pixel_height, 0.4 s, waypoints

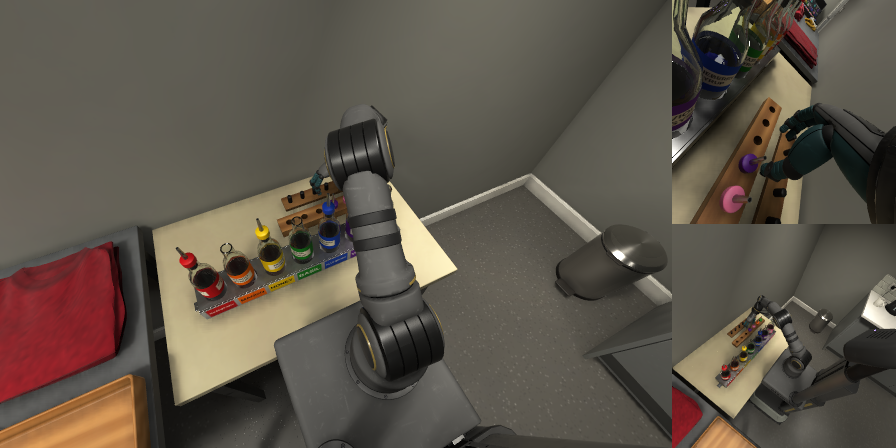R -17 619 542, 0 100 0, -96 0 -26, 50, tips 13 8 105, 17 71 105, 3 70 105. Base. Camera 733, 0 83 56, 100 0 0

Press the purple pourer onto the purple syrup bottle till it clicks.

R332190099500500499501t500499500i500500500m500500500 B500500500
